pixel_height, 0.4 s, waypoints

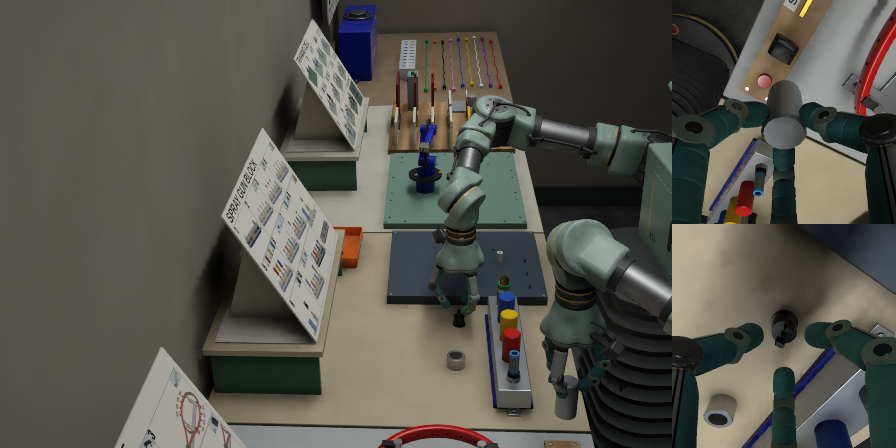R 207 1005 1577, 0 100 0, 100 0 -9, 36, tips 0 -26 147, 23 13 147, -22 13 146. L 316 865 1116, 0 100 0, -58 0 -82, 26, tips 0 21 146, 18 -10 146, -18 -10 146. Base. Camera 1037, -2 46 89, 100 5 0

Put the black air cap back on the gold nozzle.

R458315000500500500501t500500500i501500500m500500500 L567381172500500500485t501484492i480511489m521512488 B500500500
